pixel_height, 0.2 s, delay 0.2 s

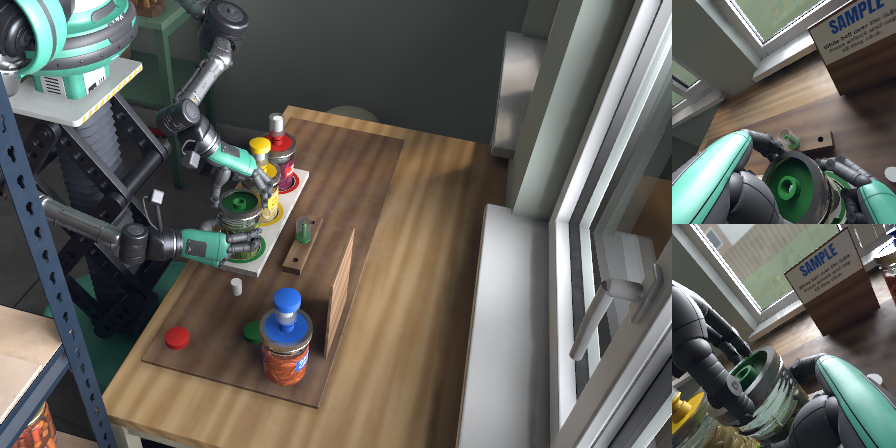R -147 878 984, 47 31 83, 87 0 -49, 74, tips 15 4 125, 24 92 126, 6 92 126, -10 42 56, -22 42 51. L -141 810 990, 0 100 0, -98 0 -19, 83, tips 14 2 124, 24 -95 125, 6 -96 125, -10 -43 56, -22 -42 51. Base. Camera 963, 5 65 75, 100 -7 0

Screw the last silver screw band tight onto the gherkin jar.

R237227085500500500485t502535496i499481500m500483498r500500500l500500500 L239201149500540500485t503465498i498520501m500517499r500501500l500500500 B500500500
